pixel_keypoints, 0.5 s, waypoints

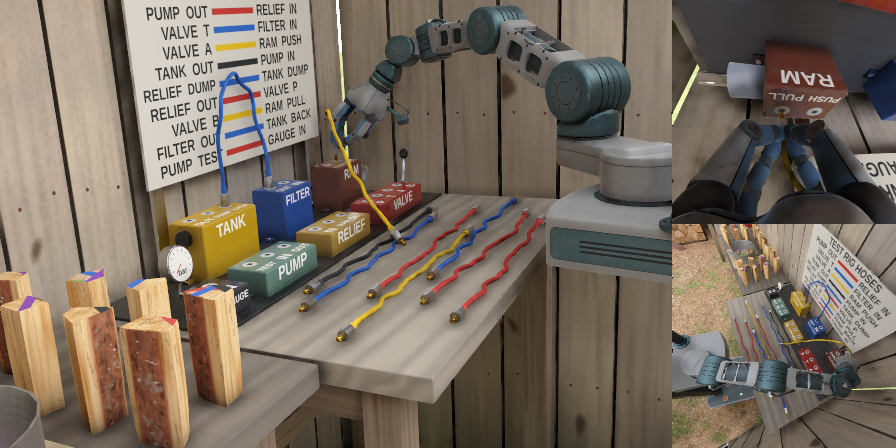R 12 -206 1871, -56 75 35, -76 -30 -58, 5, tips 0 -8 156, 9 0 157, 0 16 156, -17 0 156. Base. Camera 445, -7 -96 -26

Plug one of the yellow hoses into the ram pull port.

R530316501508380499502377502t500520487i468500476m500470480r529500481 B500500500
